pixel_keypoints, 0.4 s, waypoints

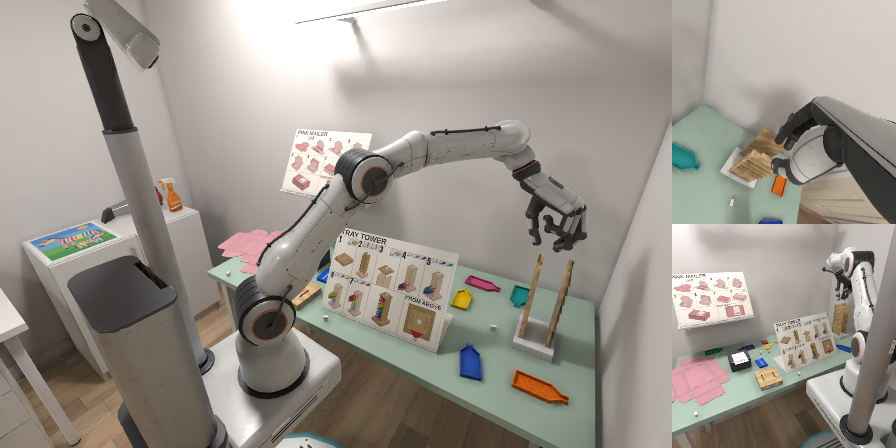R 566 45 849, 5 91 42, 81 21 -54, 26, tips 21 43 177, 33 90 178, 9 90 178, -14 57 94, -31 55 85. Base. Camera 1561, -5 -91 -42

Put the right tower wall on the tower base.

R714490526696547521712553528t501507499i500497500m500496500r500500500l500500500 B500500500
